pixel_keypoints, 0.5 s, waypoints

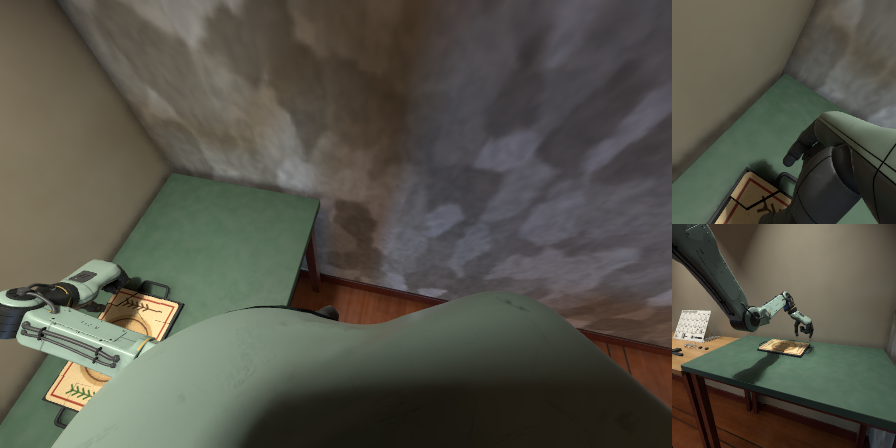R -596 178 782, -15 54 83, 20 -80 56, 45, tips 20 12 149, 19 99 150, 8 53 86, -14 48 77. Base. Camera 849, 0 -53 -85

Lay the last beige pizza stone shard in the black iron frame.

R242566387275619400281576408t500499500i500501500m500500503r500500502 B500500500
